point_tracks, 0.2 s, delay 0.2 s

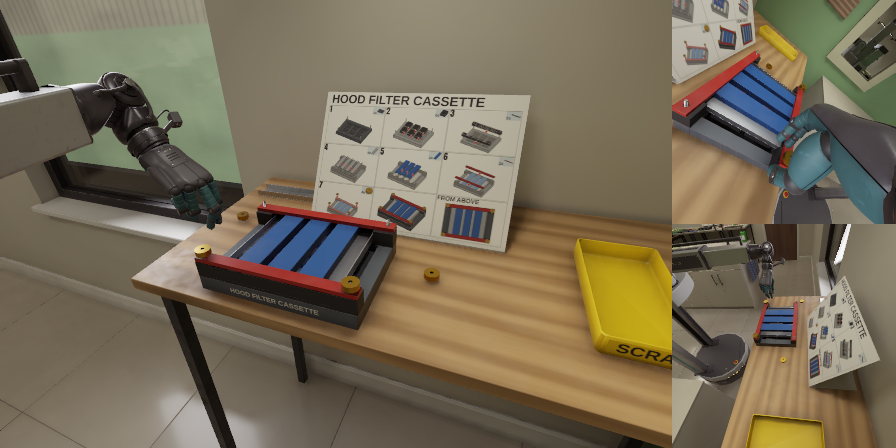R -238 -13 657, 7 85 52, 87 21 -46, 36, tips 15 22 122, 24 72 123, 6 73 123, -9 31 78, -18 32 70. Base. Camera 425, -6 -86 -50
0: (183.2, 152.3, 0.594)
1: (191.7, 212.8, 0.670)
2: (213.5, 219.0, 0.644)
3: (0.015, 0.022, 0.122)
4: (0.024, 0.072, 0.123)
5: (0.006, 0.073, 0.123)
6: (-0.009, 0.031, 0.078)
7: (-0.018, 0.032, 0.070)
base: (0.000, 0.000, 0.000)

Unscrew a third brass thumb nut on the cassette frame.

0: (171.0, 161.6, 0.553)
1: (186.0, 223.4, 0.632)
2: (199.9, 234.9, 0.595)
4: (0.024, 0.073, 0.123)
6: (-0.009, 0.032, 0.077)
7: (-0.018, 0.033, 0.070)
